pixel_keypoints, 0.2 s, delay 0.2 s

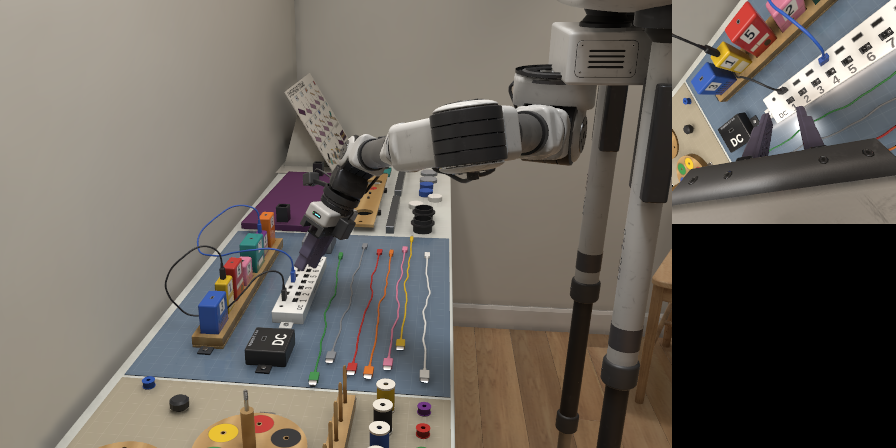R -53 71 1299, -44 85 30, 49 -6 87, 34. Base. Camera 1381, -2 -94 -34

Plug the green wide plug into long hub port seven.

R488461468457555460480556459 B500500500
